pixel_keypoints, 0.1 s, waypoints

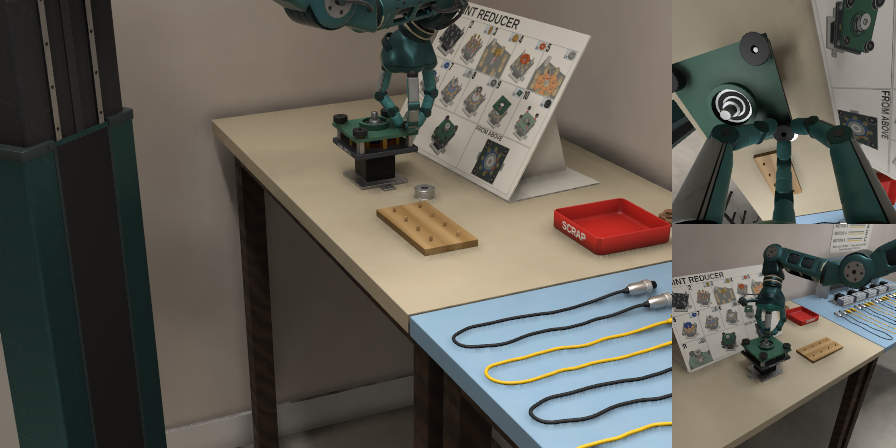R 127 -179 1786, 4 93 37, 91 13 -40, 19, tips 0 -18 152, 15 9 152, -15 9 152. Base. Camera 1477, -3 -93 -38

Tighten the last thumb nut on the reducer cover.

R571243499569343501575348498t500523487i471483479m529483479 B500500500
